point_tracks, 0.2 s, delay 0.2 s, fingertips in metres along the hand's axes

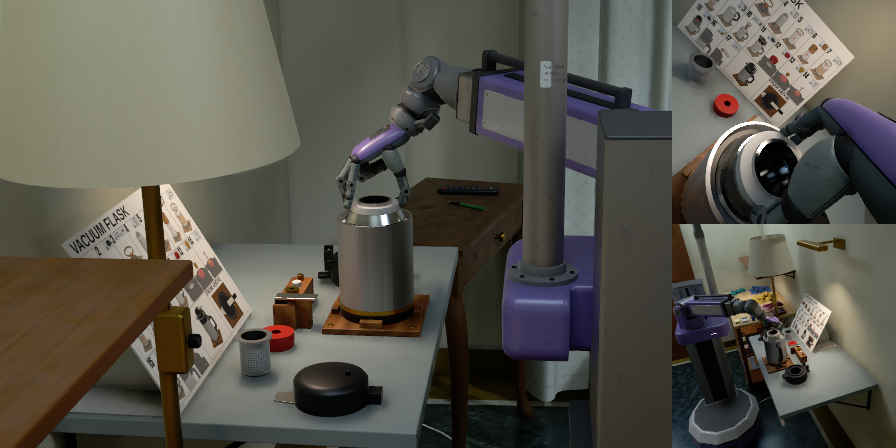R 65 -42 1813, 4 96 28, -100 4 1, 78, tips 15 -1 122, 24 93 122, 6 92 123, -8 29 64, -17 31 57. Base. Camera 694, -4 -96 -28
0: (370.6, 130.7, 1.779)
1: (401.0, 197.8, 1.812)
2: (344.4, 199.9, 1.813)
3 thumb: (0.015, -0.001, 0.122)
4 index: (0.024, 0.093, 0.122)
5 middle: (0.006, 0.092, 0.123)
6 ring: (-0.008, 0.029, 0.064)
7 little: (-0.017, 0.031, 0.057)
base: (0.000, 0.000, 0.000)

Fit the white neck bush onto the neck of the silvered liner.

0: (370.6, 131.0, 1.779)
1: (405.1, 197.9, 1.812)
2: (340.6, 200.4, 1.813)
3 thumb: (0.015, -0.010, 0.122)
4 index: (0.024, 0.101, 0.120)
5 middle: (0.006, 0.100, 0.123)
6 ring: (-0.008, 0.029, 0.067)
7 little: (-0.017, 0.031, 0.058)
